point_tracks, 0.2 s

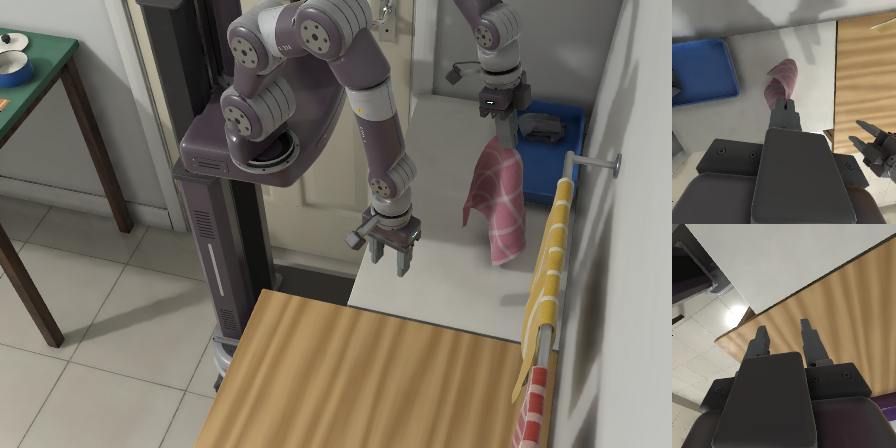R 100 69 1411, 4 66 75, 81 42 -42, 46. L 316 -155 1409, 22 77 60, -58 60 -56, 2. Base. Camera 2070, -4 -66 -75
0: (390.2, 216.6, 1.321)
1: (374.6, 252.5, 1.424)
2: (404.7, 268.2, 1.397)
10: (501.4, 81.2, 1.337)
11: (504.4, 141.9, 1.402)
12: (509.8, 135.5, 1.415)
base: (0.000, 0.000, 0.000)

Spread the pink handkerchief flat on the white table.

0: (390.2, 216.4, 1.321)
1: (374.6, 252.3, 1.425)
2: (404.7, 268.0, 1.397)
10: (500.2, 80.6, 1.365)
11: (501.2, 138.7, 1.436)
12: (505.6, 132.8, 1.447)
